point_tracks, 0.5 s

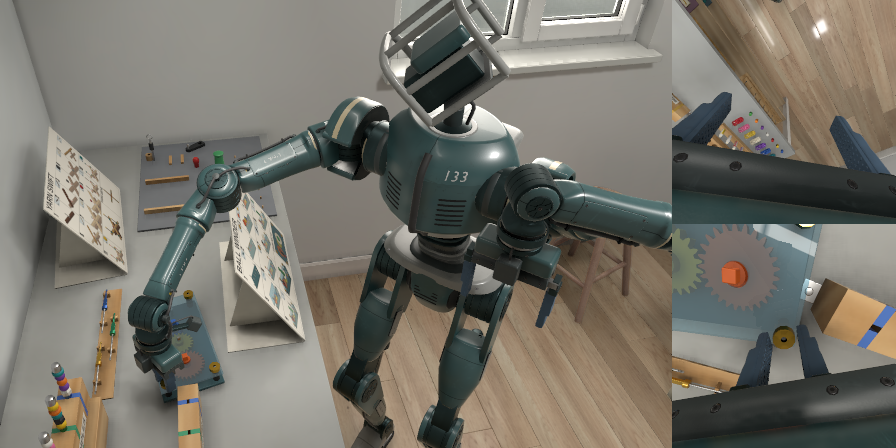R -365 335 1314, -2 78 63, 72 45 -53, 29. L 258 120 946, -2 78 63, 84 35 -41, 110. Base. Camera 1932, 2 -78 -63
0: (155.1, 343.0, 1.239)
1: (157.9, 373.1, 1.327)
2: (171.0, 386.4, 1.301)
10: (517.9, 241.9, 0.871)
11: (543.7, 318.4, 0.919)
12: (463.0, 284.8, 0.972)
base: (0.000, 0.000, 0.000)

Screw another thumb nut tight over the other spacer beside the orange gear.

0: (154.8, 343.2, 1.238)
1: (162.5, 376.5, 1.320)
2: (166.2, 383.1, 1.307)
10: (517.9, 242.0, 0.870)
11: (543.7, 318.4, 0.919)
12: (463.0, 284.9, 0.972)
